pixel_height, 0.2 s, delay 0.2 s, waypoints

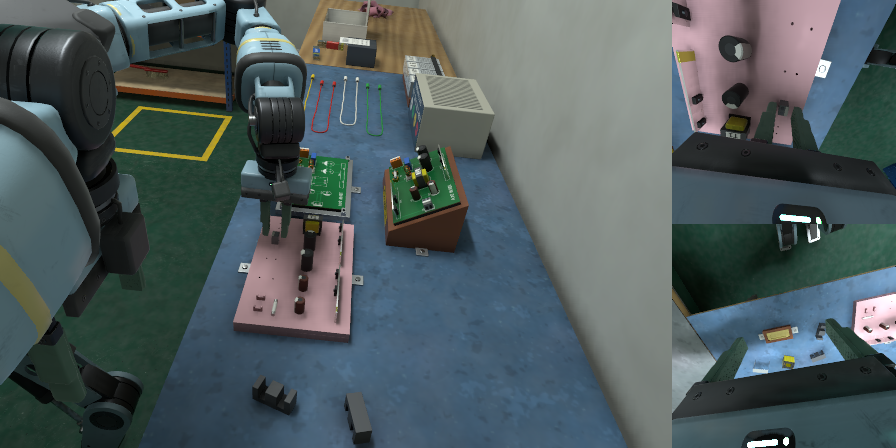R -168 324 274, 0 100 0, 5 0 100, 110. L -60 513 680, -1 100 0, -100 -1 7, 22. Base. Camera 545, 6 59 81, 100 -9 0

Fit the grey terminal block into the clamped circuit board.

R103325221 L274234018500499500500 B500499500
